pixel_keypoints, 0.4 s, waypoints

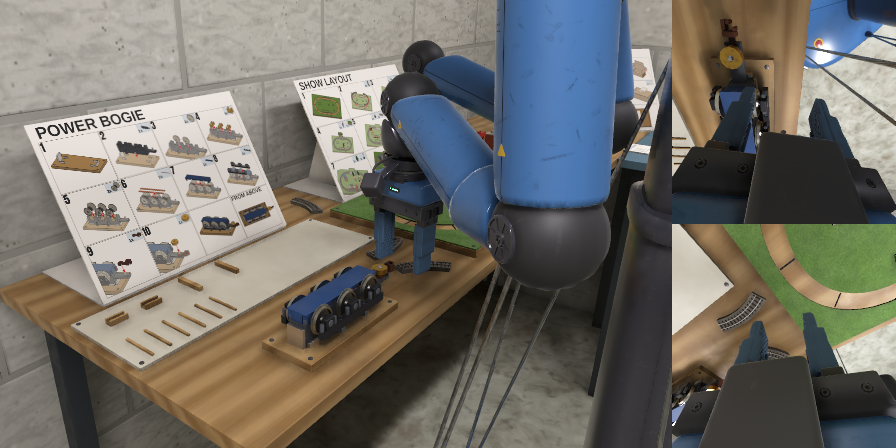R 155 -80 1113, 0 93 37, 88 -18 44, 40. L 97 47 842, -1 93 37, 68 28 -67, 60. Base. Camera 460, 0 -93 -37

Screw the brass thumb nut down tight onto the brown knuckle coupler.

R583344500 L588421437607562438561535442 B500500500
